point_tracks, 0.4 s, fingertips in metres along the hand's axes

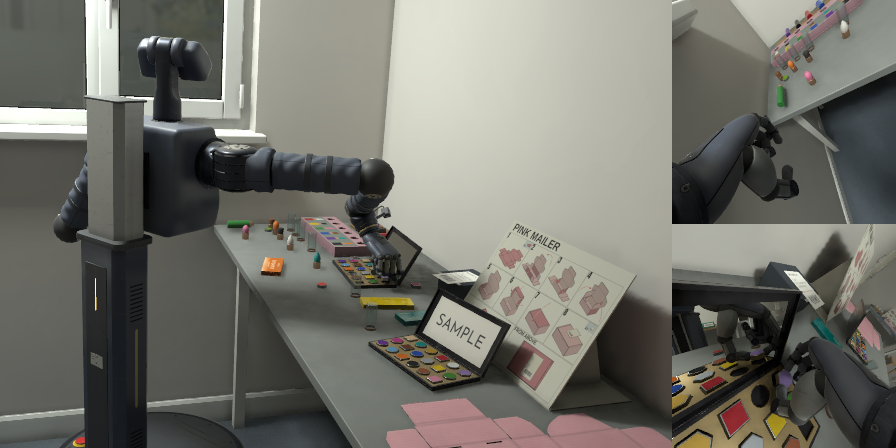R 138 158 2056, -4 98 22, 71 18 -68, 11, tips 17 27 107, 18 64 108, 7 43 70, -10 41 62, -22 40 56. L -517 -41 2404, -6 95 29, -82 12 -55, 22, tips 16 -21 106, 17 -72 108, 6 -43 74, -9 -40 66, -21 -39 59. Base. Camera 659, 6 -97 -24
0: (387.4, 237.9, 2.030)
1: (380.8, 278.8, 2.067)
2: (389.4, 281.5, 2.046)
3 thumb: (0.017, 0.027, 0.107)
4 index: (0.018, 0.064, 0.108)
5 middle: (0.007, 0.043, 0.070)
6 ring: (-0.010, 0.041, 0.062)
7 little: (-0.022, 0.040, 0.056)
10: (174.8, 174.3, 2.369)
11: (168.8, 211.2, 2.392)
12: (181.0, 209.8, 2.415)
13 thumb: (0.016, -0.021, 0.106)
14 index: (0.017, -0.072, 0.108)
15 middle: (0.006, -0.043, 0.074)
16 ring: (-0.009, -0.040, 0.066)
17 little: (-0.021, -0.039, 0.059)
base: (0.000, 0.000, 0.000)

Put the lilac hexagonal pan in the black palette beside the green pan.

0: (387.9, 240.2, 2.033)
1: (381.5, 281.1, 2.069)
2: (389.7, 283.6, 2.048)
4 index: (0.018, 0.062, 0.108)
7 little: (-0.021, 0.039, 0.056)
10: (174.8, 174.3, 2.369)
11: (168.9, 211.2, 2.392)
12: (181.0, 209.8, 2.416)
16 ring: (-0.010, -0.040, 0.065)
17 little: (-0.022, -0.040, 0.059)
